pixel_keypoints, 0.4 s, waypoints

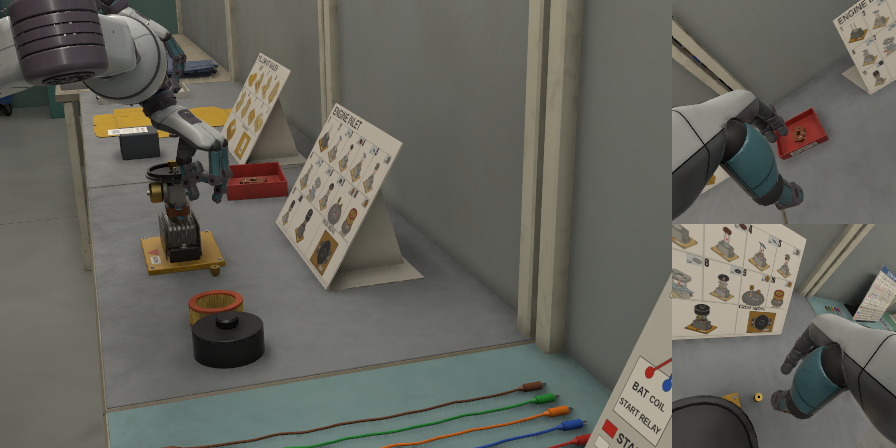R -248 -61 1682, 2 95 30, 89 12 -44, 15, tips 21 33 153, 23 84 155, 9 54 93. L -437 -351 2128, 3 95 31, -96 11 -24, 80, tips 21 -8 153, 34 -108 155, 9 -108 154. Base. Camera 628, -3 -95 -31

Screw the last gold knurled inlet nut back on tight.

R368390500362483492384479510t500500500i500500500m500500500 L314204499299282500338278499t500500500i501500500m500500500 B500500500
